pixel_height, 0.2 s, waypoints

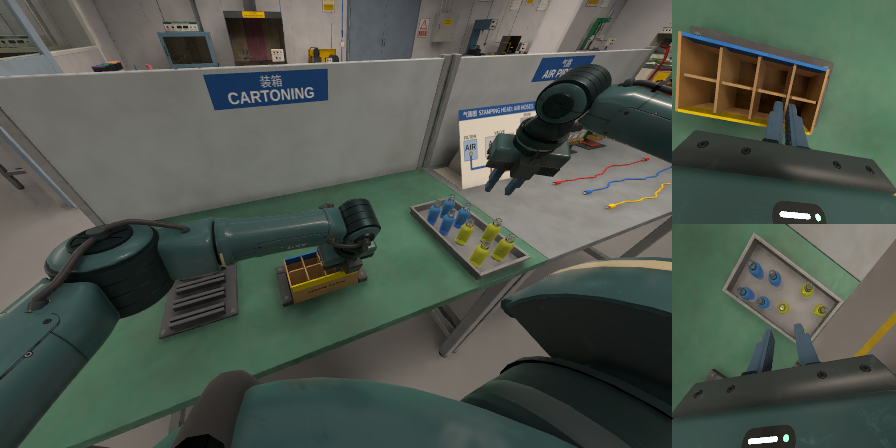R 366 268 432, 14 94 33, 93 -1 -37, 29. L 10 432 342, -12 94 32, 94 0 35, 6. Base. Head -23 41. Camera 498, 0 66 75, 100 0 0

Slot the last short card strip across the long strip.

R499186231 L339264065500500500512 B500500500 E500500
